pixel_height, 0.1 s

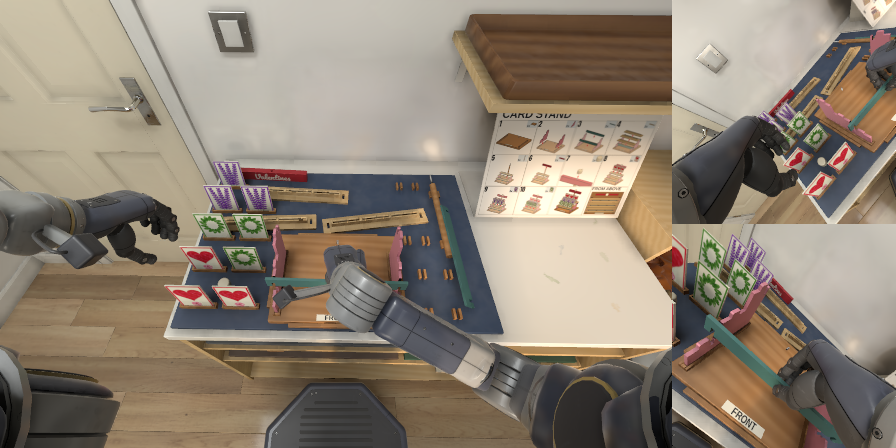R 0 564 253, 0 100 2, -13 -2 99, 0, tips 16 37 125, 21 53 126, 4 52 125, -12 49 122, -28 49 109. L -288 402 243, 0 100 0, -32 0 -95, 30, tips 15 -24 124, 21 -69 125, 4 -69 125, -12 -70 122, -28 -72 109. Base. Head 0 54. Camera 682, 0 81 58, 100 0 0

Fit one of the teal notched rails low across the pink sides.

R335280116502498500499t500526489i498480491m500498499r501496498l500500500 L158244280500500500499t500500500i500501500m500500500r500500500l500500500 B500500500
